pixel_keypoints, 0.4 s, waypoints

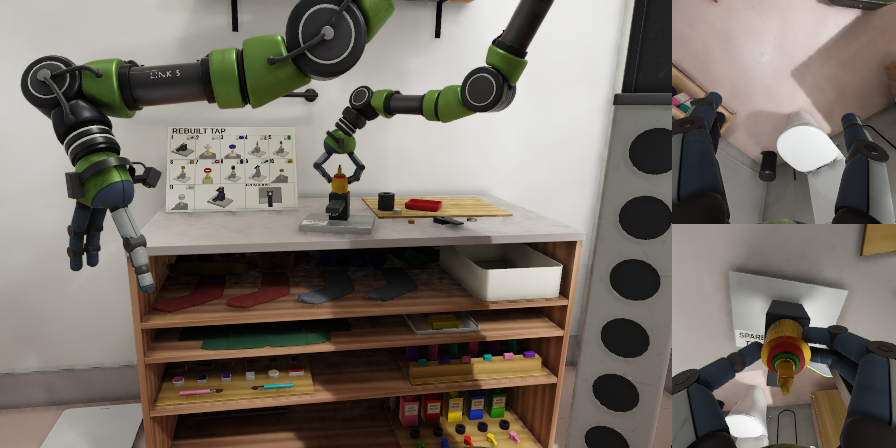R 9 -116 1364, -2 97 25, 100 0 8, 38, tips 0 -27 128, 12 25 130, -12 29 130. L -295 60 630, -1 97 24, 81 15 -56, 126, tips 0 75 145, 12 -74 147, -12 -74 147. Base. Camera 344, 1 -97 -24

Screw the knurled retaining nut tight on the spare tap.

R503368494491431493514431493t500498500i500503500m500502500 L268433498310584498249551498 B500500500
